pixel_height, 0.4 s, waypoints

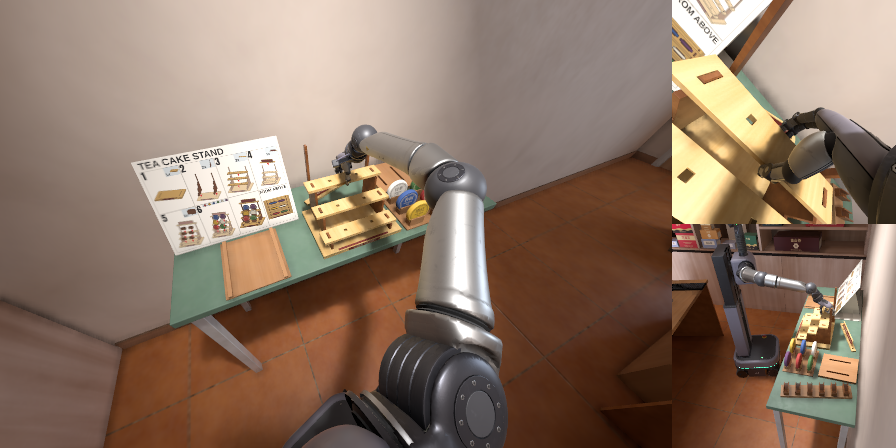R 24 448 643, 0 100 0, -40 0 92, 48, tips 13 8 105, 20 69 105, 5 69 105, -9 36 47. Base. Head -39 47. Camera 610, 0 73 69, 100 0 0

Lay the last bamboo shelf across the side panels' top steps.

R342176162500500500497t500499500i500501500m500501500r500500500 B500500500
